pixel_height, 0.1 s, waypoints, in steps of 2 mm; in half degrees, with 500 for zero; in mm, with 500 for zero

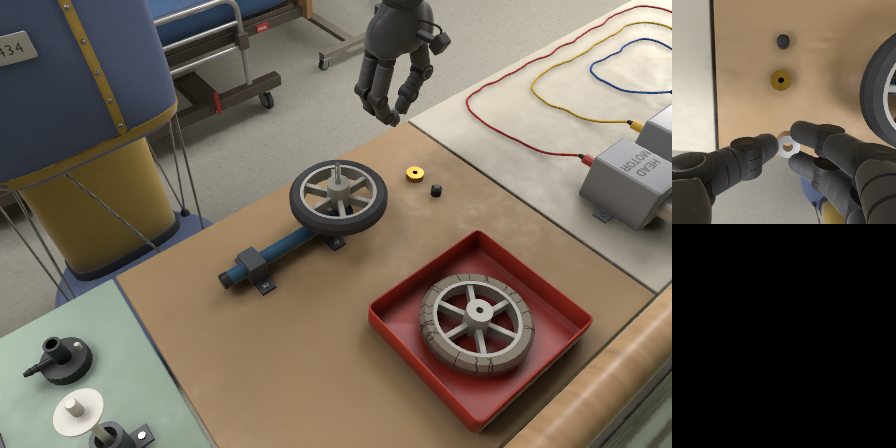R 84 501 691, 0 100 0, -79 0 -61, 9, tips 0 -16 176, 15 15 177, -15 15 177. Camera 1384, -2 75 66, 100 2 0

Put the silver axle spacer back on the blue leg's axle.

R365107466500499501491t500506498i500495498m500494498
